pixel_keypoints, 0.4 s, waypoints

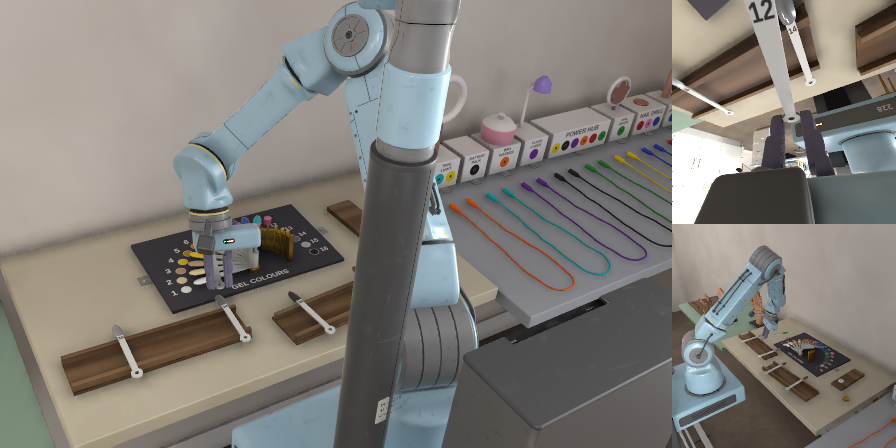R -199 93 1201, 3 97 23, 95 -10 29, 17. Base. Camera 1679, 8 -83 -56

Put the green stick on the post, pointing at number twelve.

R416400602404498602415500593
